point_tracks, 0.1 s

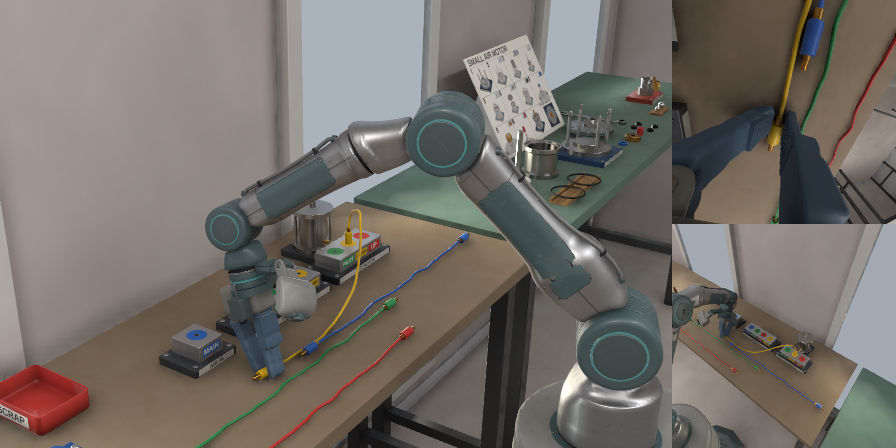R -103 238 1499, 24 96 15, 73 -7 -68, 14. Camera 1664, 0 -92 -39
0: (254.0, 298.5, 1.480)
1: (265.5, 366.8, 1.511)
2: (279.6, 367.5, 1.487)

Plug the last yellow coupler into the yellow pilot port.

0: (254.0, 300.0, 1.482)
1: (267.6, 368.5, 1.508)
2: (278.5, 368.9, 1.490)
